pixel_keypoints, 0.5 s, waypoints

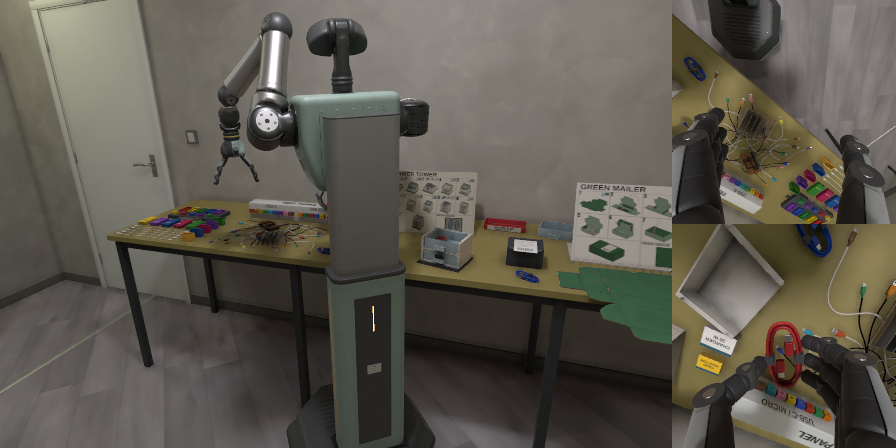R -25 -90 1818, 5 94 33, -97 13 -22, 40, tips 0 -28 145, 23 28 147, 0 29 147, -23 26 146. L -379 -173 1553, 4 94 33, -96 13 -25, 126, tips 0 76 145, 23 -74 147, 0 -74 147, -23 -74 147. Base. Camera 659, -4 -95 -32

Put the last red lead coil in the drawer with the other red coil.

R492429500498467499489470501t500515496i500492498m500490498r500493499 L397384500381434500420428500 B442497349
